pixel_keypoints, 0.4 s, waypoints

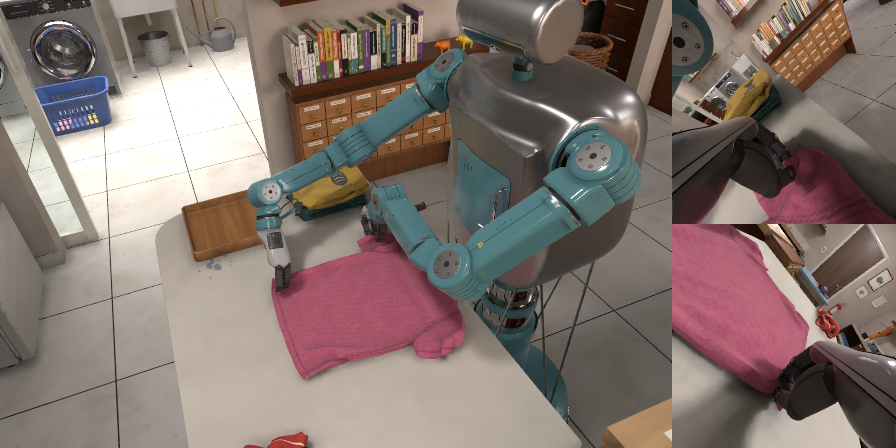R -136 143 1281, -5 82 58, 28 56 -78, 0, tips 17 45 120, 21 58 123, 4 58 123. L 107 37 1394, 7 79 61, 41 54 -74, 1, tips 16 -42 120, 21 -57 123, 4 -58 122. Base. Camera 899, -7 -79 -61

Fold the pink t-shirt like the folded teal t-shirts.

R443531498443584498445592498t501516493i499485495m500494498 L538468499541524501538520497t502482493i499516495m501507499 B500500500
